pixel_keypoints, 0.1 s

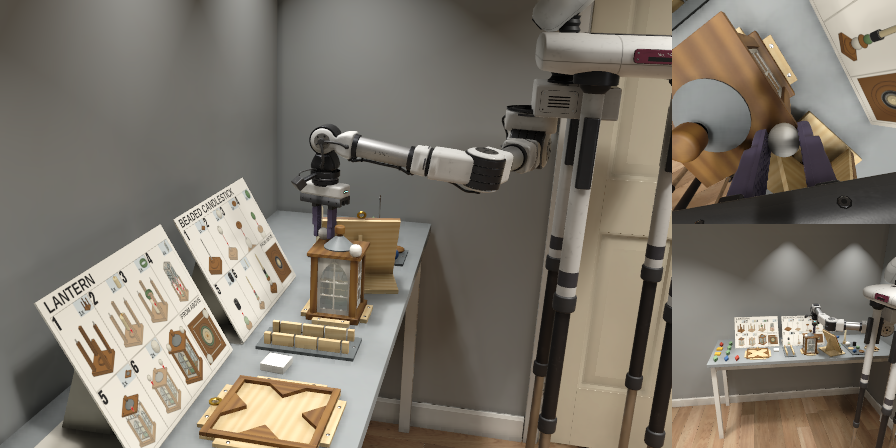R -28 19 1671, -2 96 27, -85 -16 50, 27. Base. Camera 672, 3 -96 -28

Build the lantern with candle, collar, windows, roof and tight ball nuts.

R488438500491514497484507503 B500500500
